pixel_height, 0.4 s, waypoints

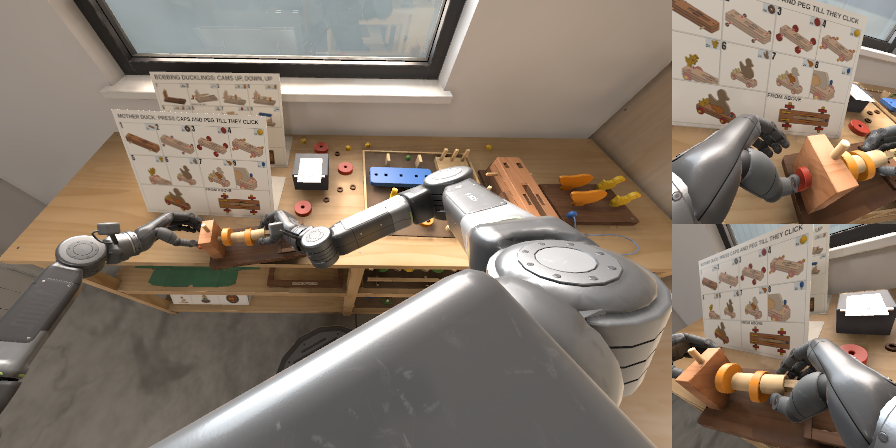R -198 538 323, -78 63 -3, -8 -6 100, 23, tips 15 27 124, 21 66 125, 3 64 125, -12 59 122, -27 62 109. L -372 538 322, 74 66 12, 17 0 -99, 40, tips 15 -19 124, 21 -75 125, 4 -75 125, -12 -75 122, -27 -77 110. Base. Head -27 55. Camera 603, 1 83 55, 100 -1 0

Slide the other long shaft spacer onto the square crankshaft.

R263232065500500500484t501508498i499495499m500498499r500500500l500500500 L199232065500500500501t500500500i501500500m500500500r500499500l500500500 B500500500 E500500
